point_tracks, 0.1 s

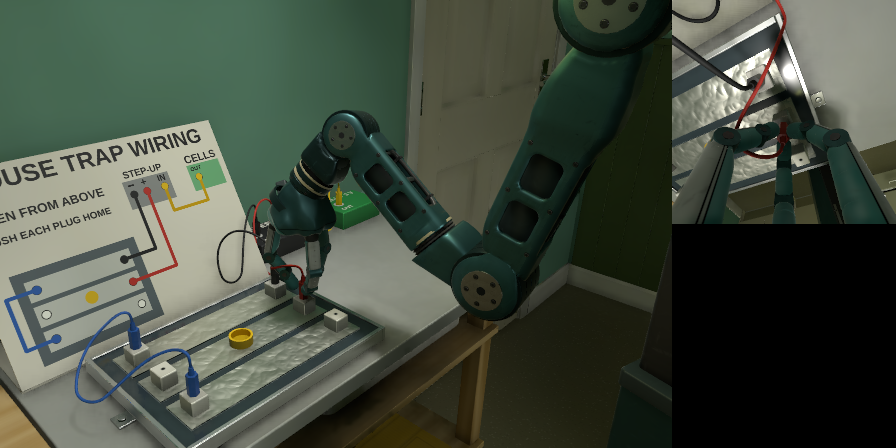R -49 88 896, 0 92 40, 99 5 -13, 11, tips 0 -15 151, 11 6 151, -12 7 151. Camera 510, 0 -92 -40
0: (300.9, 207.7, 0.849)
1: (292.9, 280.3, 0.898)
2: (313.0, 281.7, 0.894)
3: (0.000, -0.015, 0.151)
4: (0.011, 0.006, 0.151)
5: (-0.012, 0.007, 0.151)

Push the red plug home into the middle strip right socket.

0: (300.6, 197.4, 0.842)
1: (285.1, 270.6, 0.893)
2: (320.5, 272.9, 0.886)
3: (0.000, -0.026, 0.153)
4: (0.023, 0.013, 0.153)
5: (-0.023, 0.013, 0.152)
